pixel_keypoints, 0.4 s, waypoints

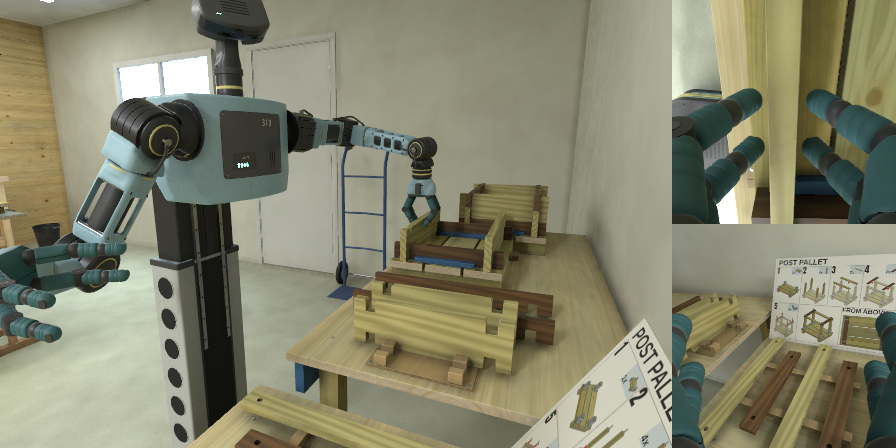R -283 70 455, 100 6 -1, -2 32 -95, 112, tips 19 -66 131, 19 66 131, -19 66 131, -19 -66 131. L 266 -12 1260, 5 96 29, 90 9 -44, 27, tips 19 21 131, 19 -22 131, -19 -22 131, -19 21 131. Base. Camera 399, -1 -98 -20

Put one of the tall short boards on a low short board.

R148581500 L584424495593482493575480497t500501500i500500500m500500500r500501500 B500500500
